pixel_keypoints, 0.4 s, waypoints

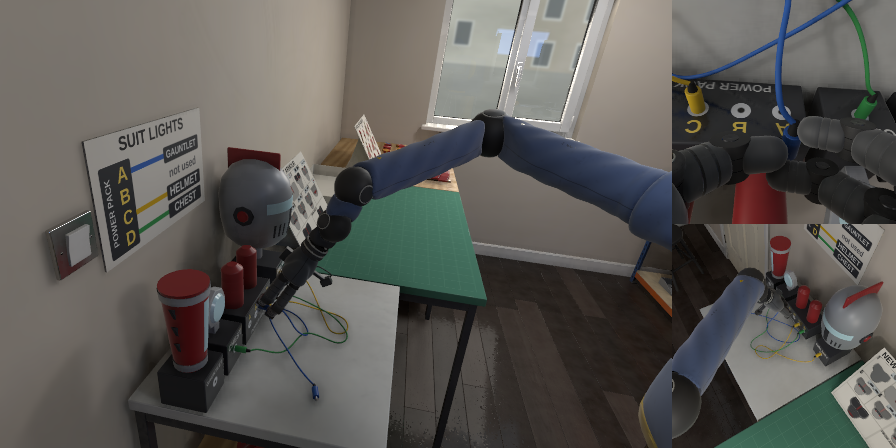R -167 192 996, -62 72 31, -9 32 -94, 0, tips 0 -9 158, 15 18 163, -15 -1 157. Base. Camera 707, 8 -91 -41

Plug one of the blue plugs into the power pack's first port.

R455583512430631516428639510t500509494i500487492m500497498 B500500500
